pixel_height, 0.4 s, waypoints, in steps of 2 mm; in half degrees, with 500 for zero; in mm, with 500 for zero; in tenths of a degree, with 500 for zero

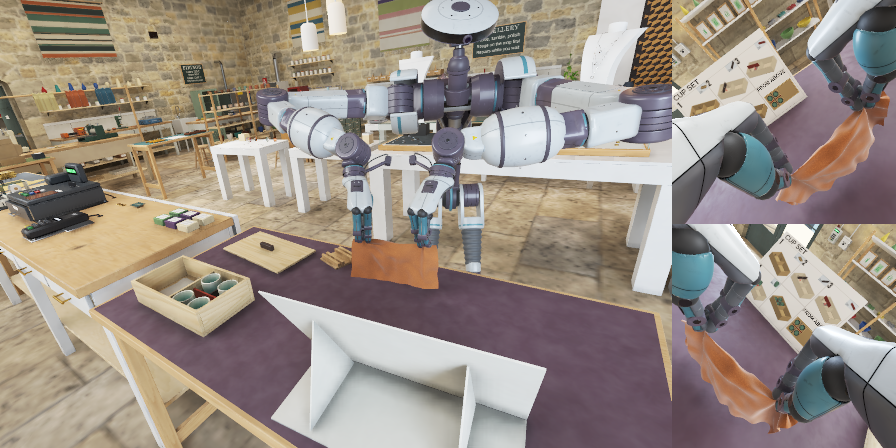R 37 415 871, 0 100 -1, -11 -1 -99, 0, tips 19 50 153, 30 61 154, 6 60 154. L 188 416 816, -1 100 0, 57 0 82, 0, tips 19 -52 152, 26 -65 155, 6 -59 154. Base. Camera 1421, -4 39 92, 99 11 0

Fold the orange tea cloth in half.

R340229505500488500500t505529488i499483492m501492496 L394230505500489499500t506474489i503520492m501507496 B500500500
